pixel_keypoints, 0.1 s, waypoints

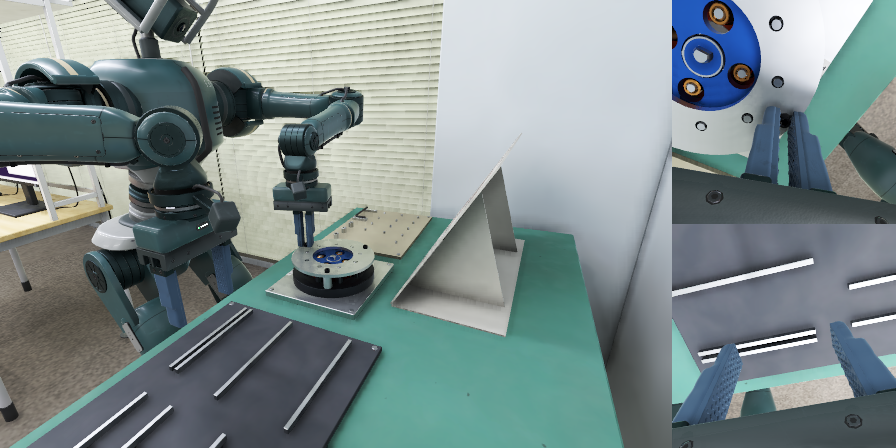R -174 98 466, 3 93 36, -46 33 -82, 71. L -64 35 759, 3 93 36, -98 -4 19, 9. Base. Camera 363, -3 -94 -35

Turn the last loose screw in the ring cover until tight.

R350481500 L464441498464521499472524494 B500500500
